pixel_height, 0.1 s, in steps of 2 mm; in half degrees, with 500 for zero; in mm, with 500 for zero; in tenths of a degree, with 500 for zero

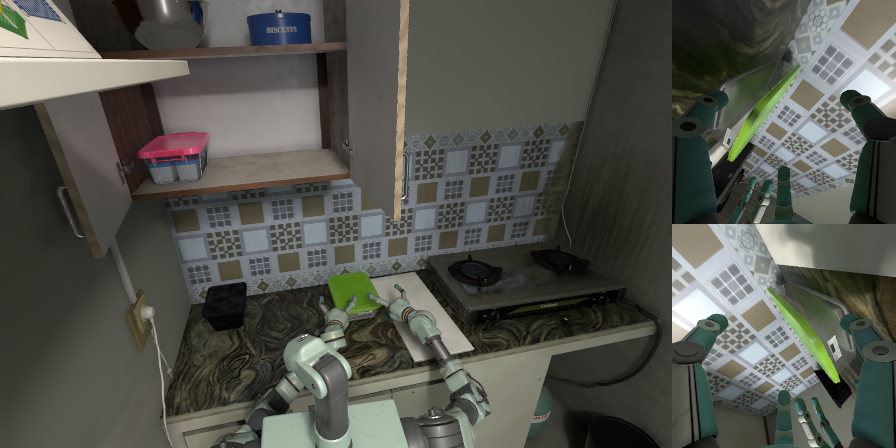R 159 902 1151, -46 20 86, -75 44 -50, 136, tips 0 -76 147, 66 38 147, -65 38 147. L -29 904 1116, 8 20 98, -88 -44 16, 136, tips 0 76 147, 65 -38 147, -66 -38 147. Base. Camera 1864, -2 43 90, 100 4 0

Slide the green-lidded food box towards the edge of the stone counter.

R382293481500498500501t500500500i500500500m500500500 L334299481500498500501t500499500i500500500m500500500 B500500500
